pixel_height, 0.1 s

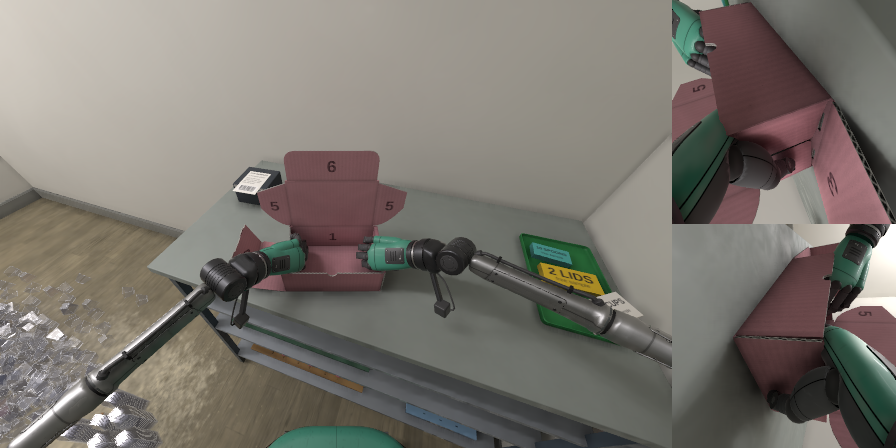R 99 504 387, -9 75 66, -100 -4 -8, 19, tips 16 29 125, 21 63 126, 4 64 125, -12 64 121, -27 66 110. L -114 495 404, -9 51 85, -99 -9 -6, 0, tips 14 -41 124, 20 -53 125, 3 -51 125, -12 -50 121, -27 -48 109. Base. Head 0 40. Camera 533, 0 70 71, 100 0 0

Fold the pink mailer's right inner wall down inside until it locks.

R374257030504499501499t499501500i500500500m500499500r500500500l500499500 L291251029503500500500t507462479i499520490m502511494r501503498l500500500 B500500500 E501500
